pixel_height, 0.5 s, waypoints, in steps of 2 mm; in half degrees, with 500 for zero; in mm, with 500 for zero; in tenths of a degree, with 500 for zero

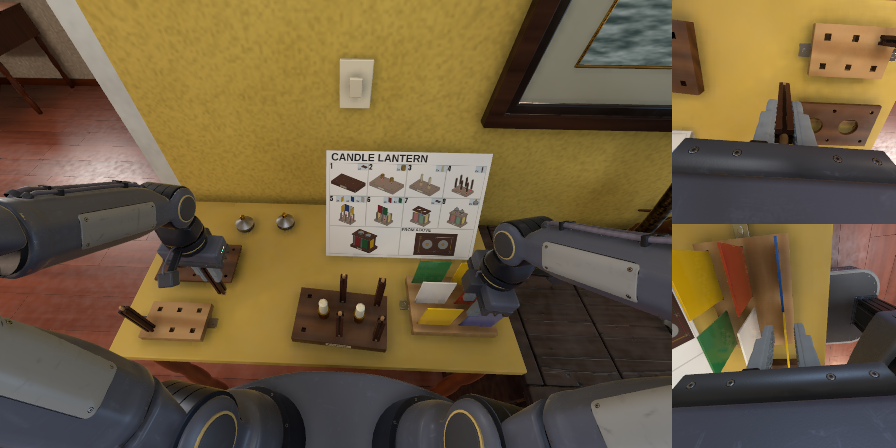R 280 573 247, 0 100 0, -5 0 -100, 22. L -268 559 306, -1 100 0, -100 -1 8, 16. Base. Camera 1527, 0 78 62, 100 0 0

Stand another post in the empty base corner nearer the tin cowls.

R471303477500500500500 L306270478500505500491 B500500500
